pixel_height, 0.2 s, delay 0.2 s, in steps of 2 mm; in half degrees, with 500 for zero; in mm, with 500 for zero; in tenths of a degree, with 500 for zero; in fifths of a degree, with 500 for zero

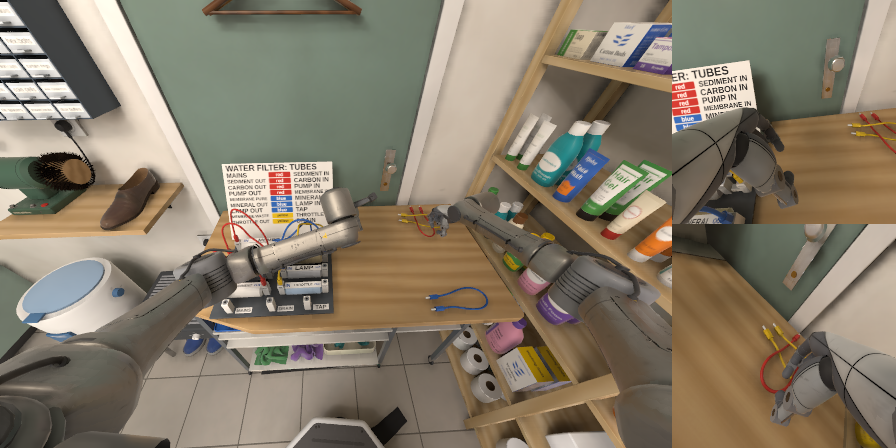R 400 640 639, 0 100 0, -29 0 96, 10, tips 17 32 122, 18 70 124, 7 47 80, -11 43 71. L 71 522 564, 42 90 12, 30 -1 -95, 19, tips 16 -26 122, 18 -76 123, 7 -47 80, -11 -43 71. Base. Head 3 43. Camera 1535, 0 69 73, 100 0 0

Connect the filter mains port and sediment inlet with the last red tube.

R431235428500496501501t501500499i500499499m500500500r500500500 L356220506500500500499t500500500i500500500m500500500r500500500 B500500500
